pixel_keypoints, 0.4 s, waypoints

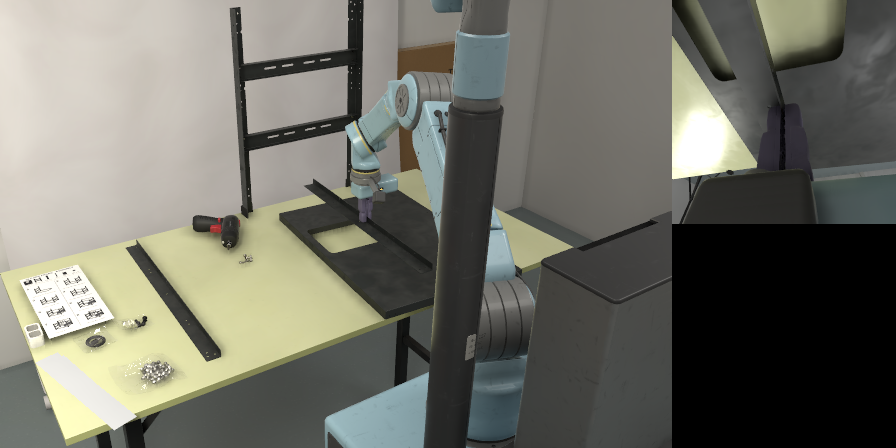R 67 -19 1600, 0 90 44, 87 -22 44, 2. Base. Camera 1539, 0 -90 -44

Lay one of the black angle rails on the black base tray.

R550429530547499530552497528 B500500500
